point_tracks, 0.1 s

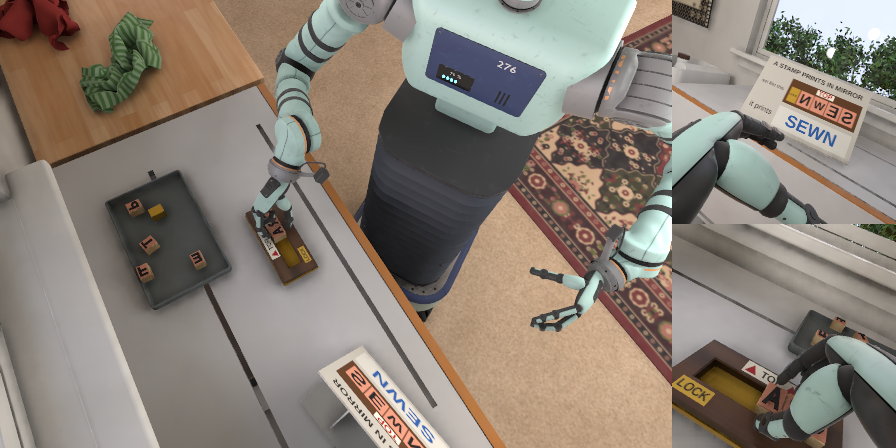R -120 11 932, 15 73 67, -85 44 -28, 22, tips 12 15 105, 13 62 105, 6 37 61. L 365 131 830, -94 1 35, 18 -85 50, 81, tips 13 10 103, 18 -89 104, 3 -89 105. Base. Camera 1673, 4 -43 -90
0: (260.7, 182.1, 0.852)
1: (285.1, 224.0, 0.938)
2: (267.0, 233.0, 0.926)
3: (0.012, 0.015, 0.105)
4: (0.013, 0.062, 0.105)
5: (0.006, 0.037, 0.061)
10: (611.1, 298.2, 0.788)
11: (534.4, 270.2, 0.855)
12: (536.6, 321.3, 0.805)
13: (0.013, 0.010, 0.103)
14: (0.018, -0.089, 0.104)
15: (0.003, -0.089, 0.105)
base: (0.000, 0.000, 0.000)

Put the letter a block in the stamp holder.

0: (259.7, 178.0, 0.837)
1: (284.5, 220.7, 0.924)
2: (266.0, 229.9, 0.912)
4: (0.013, 0.063, 0.105)
5: (0.006, 0.037, 0.062)
10: (611.2, 298.3, 0.788)
11: (534.4, 270.2, 0.855)
12: (536.7, 321.4, 0.804)
